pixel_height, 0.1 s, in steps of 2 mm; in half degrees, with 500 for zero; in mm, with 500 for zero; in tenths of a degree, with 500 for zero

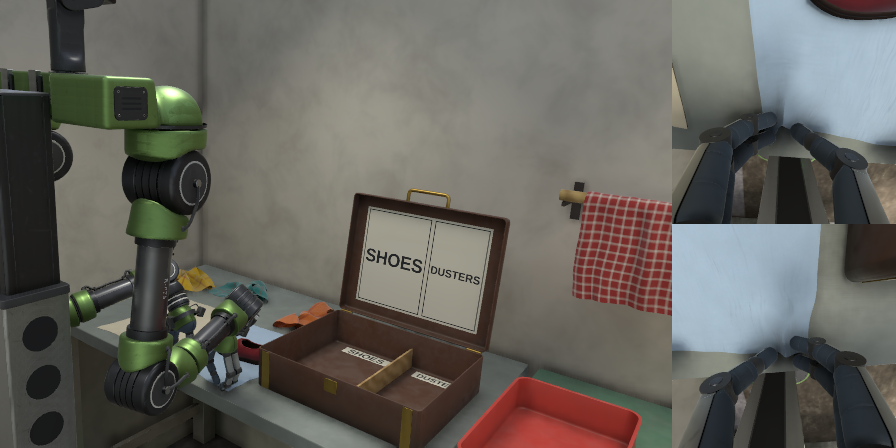R -251 734 1336, 0 100 1, 81 0 -58, 14, tips 0 -16 145, 12 15 146, -12 17 146. L -377 735 1445, 0 100 0, 81 0 -58, 15, tips 0 16 145, 12 -16 146, -12 -16 146. Base. Camera 1532, 1 23 97, 100 -5 0

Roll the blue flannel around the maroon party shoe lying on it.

R219380397500500500493t500504500i500496500m500496500 L182360397500500500493t500495500i500503500m500503500 B500500500
